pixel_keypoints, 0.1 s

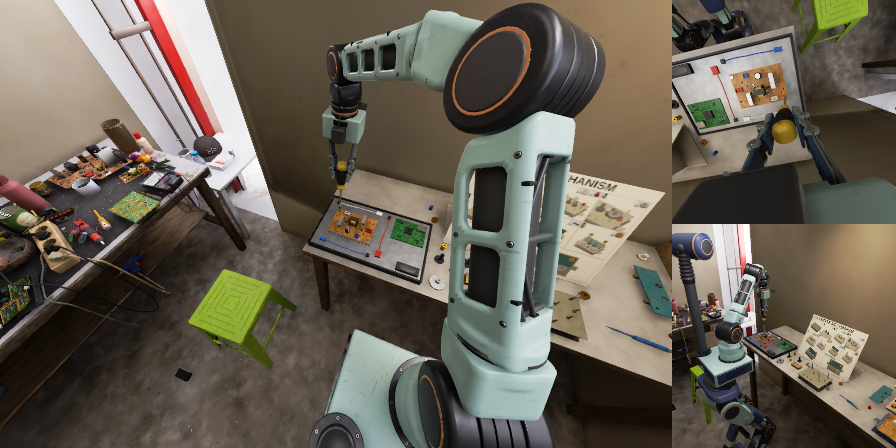R 17 -154 677, -2 62 79, -95 -27 19, 31. Base. Camera 1463, 0 -60 -80

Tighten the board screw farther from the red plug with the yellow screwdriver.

R506369504512424510498423497 B500500500
